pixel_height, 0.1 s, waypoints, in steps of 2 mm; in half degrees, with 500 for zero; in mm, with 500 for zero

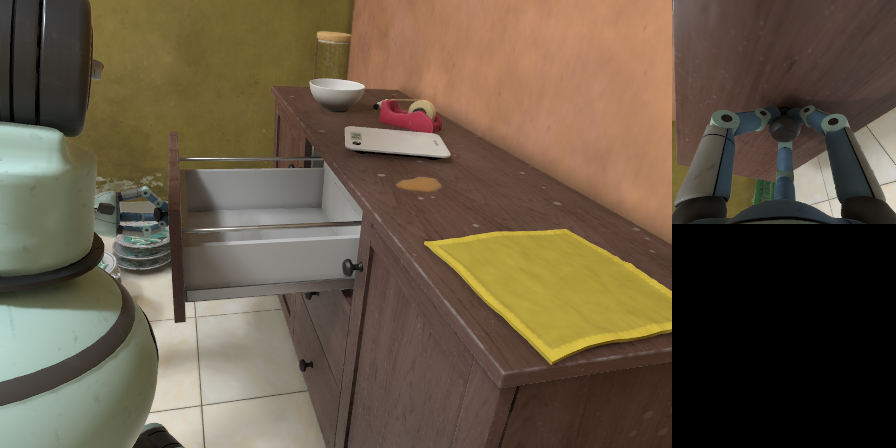R -318 477 983, 92 10 39, -8 100 -5, 9, tips 0 -14 143, 8 8 144, -10 8 145. Camera 1115, 4 43 90, 100 -9 0

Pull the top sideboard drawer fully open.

R161214319500498500498t500499500i501501500m499501500
